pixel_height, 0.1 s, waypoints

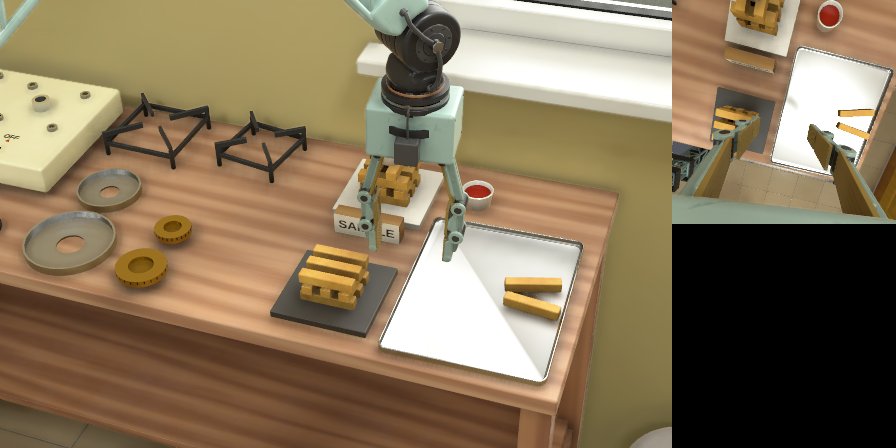R 65 1024 1256, -2 100 0, 97 2 -24, 94. Base. Camera 1131, -3 62 78, 100 4 0

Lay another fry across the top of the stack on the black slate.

R480246087500488498500 B500500500
